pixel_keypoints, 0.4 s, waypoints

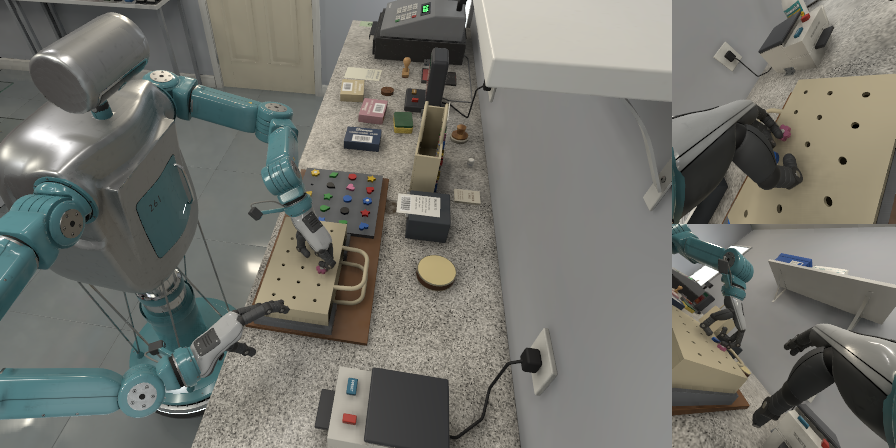R -133 197 790, 66 14 74, 52 -80 -30, 96, tips 15 -12 123, 21 106 124, 4 106 125. L -49 89 991, -2 68 73, -77 -48 42, 17, tips 17 -24 106, 17 -68 105, 6 -44 74. Base. Camera 859, 0 -70 -72

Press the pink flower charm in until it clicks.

R373661500414689500444622500 L478515517472557518485571516t500500500i500497504m500500500 B500500500
